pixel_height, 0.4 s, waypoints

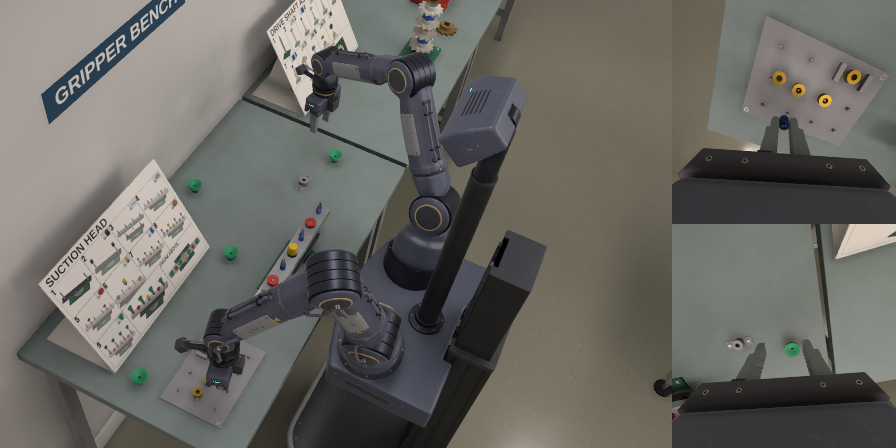R 121 1438 1533, 1 100 0, 57 -1 82, 52. L -79 1500 735, 0 100 0, 15 0 99, 14. Base. Camera 1571, 9 77 63, 99 -12 0

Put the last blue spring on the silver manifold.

R319122132 L246320131500500500495 B500500500
